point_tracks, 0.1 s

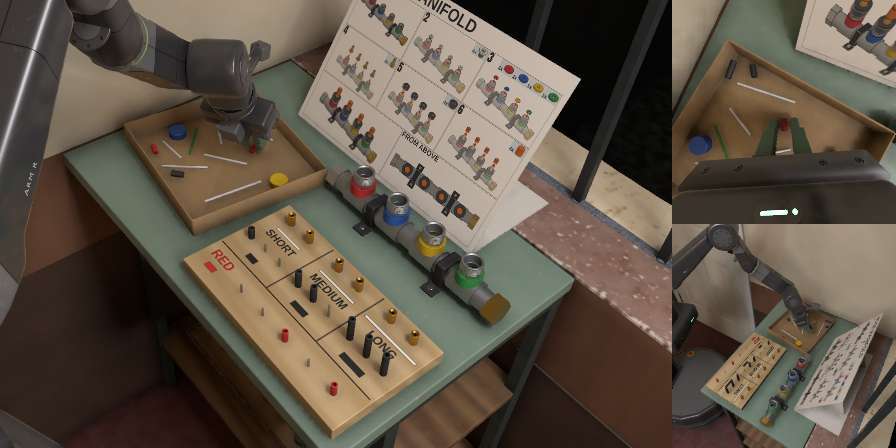R -139 -141 1274, 10 35 93, 93 31 -21, 19. Base. Camera 855, 7 -69 -72
0: (235.8, 103.1, 1.162)
1: (241.1, 135.2, 1.278)
2: (262.2, 141.9, 1.270)
base: (0.000, 0.000, 0.000)

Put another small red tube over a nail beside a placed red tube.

0: (235.7, 107.8, 1.168)
1: (241.1, 139.3, 1.285)
2: (262.0, 146.0, 1.276)
